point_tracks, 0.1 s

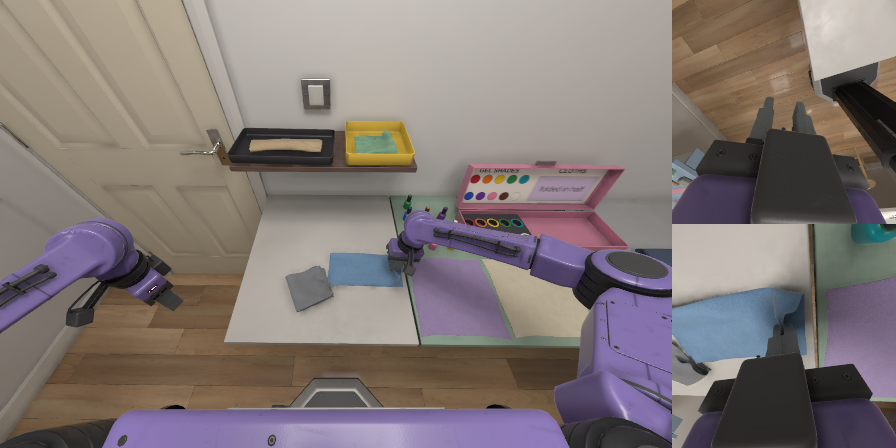R 191 140 740, -13 63 76, 99 10 9, 3. L -380 170 510, -1 64 76, 87 38 -32, 30. Base. Head 0 50. Camera 682, 0 -64 -77
0: (406.4, 245.1, 0.649)
1: (389.5, 265.0, 0.739)
2: (396.2, 265.6, 0.741)
10: (131.8, 272.6, 0.418)
11: (175.0, 303.1, 0.502)
12: (161.3, 292.4, 0.518)
base: (0.000, 0.000, 0.000)
head: (-0.001, 0.872)

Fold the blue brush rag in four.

0: (406.5, 245.4, 0.648)
1: (388.1, 265.1, 0.739)
2: (397.7, 266.0, 0.741)
